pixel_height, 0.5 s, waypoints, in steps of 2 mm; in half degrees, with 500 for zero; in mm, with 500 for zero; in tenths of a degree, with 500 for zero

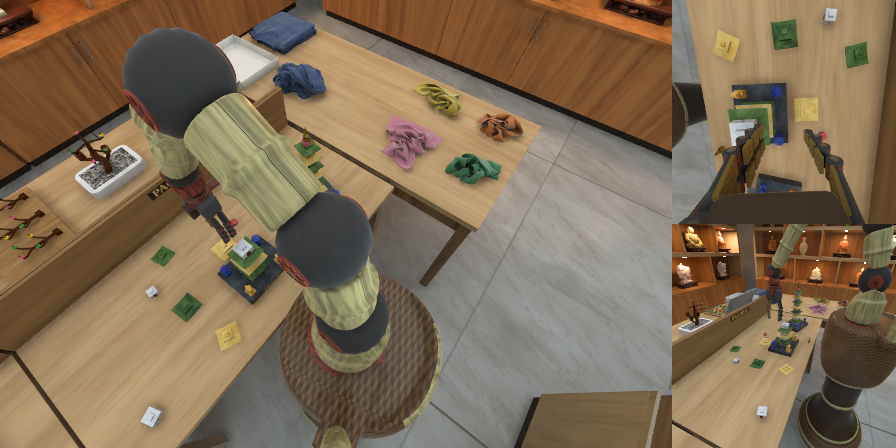R -351 825 455, 1 100 -1, -79 1 61, 63. Base. Camera 1832, 0 87 50, 100 0 0

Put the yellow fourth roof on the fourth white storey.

R219240423500499500500 B500500500
